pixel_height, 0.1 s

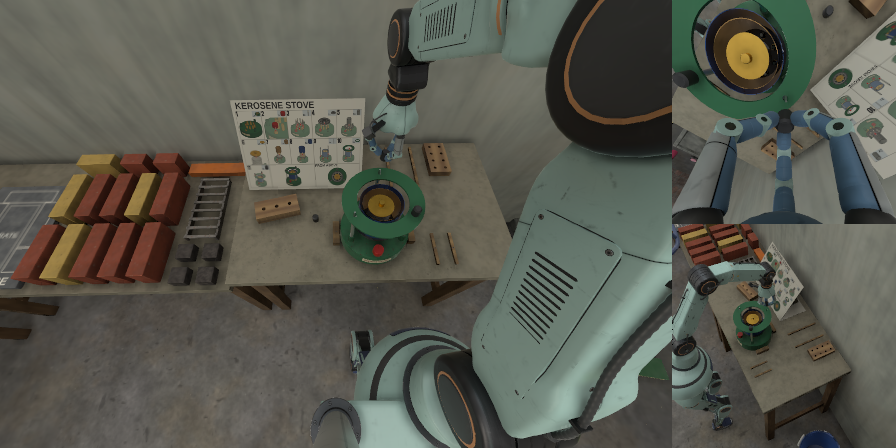R 127 452 442, 0 100 0, -26 0 97, 16, tips 0 -15 146, 15 9 146, -13 8 147. Base. Head 0 62. Camera 747, 0 89 46, 100 0 0

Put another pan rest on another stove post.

R384157274500500500485t500512494i486492492m517490490 B500500500 E500499
